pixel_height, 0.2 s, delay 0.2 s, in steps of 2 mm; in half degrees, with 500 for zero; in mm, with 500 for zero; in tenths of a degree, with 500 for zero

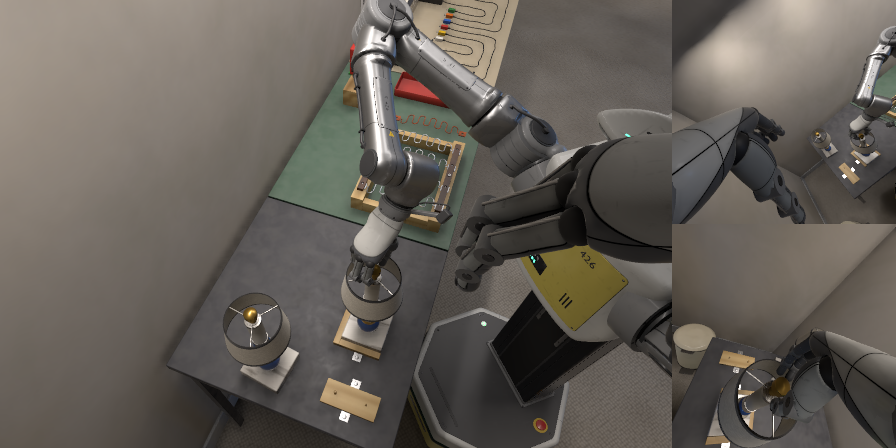R 72 825 463, 2 100 3, -71 4 -71, 34, tips 14 25 134, 26 76 135, 7 76 135, -11 43 71. L 149 249 129, 0 100 -1, 89 0 -46, 104, tips 9 10 133, 25 -112 135, 6 -113 135, -11 -113 131. Base. Camera 1915, -1 82 58, 100 1 0

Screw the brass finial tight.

R374269545498487499501t500500500i500500500r500500500 L579283833500500500500 B500500500
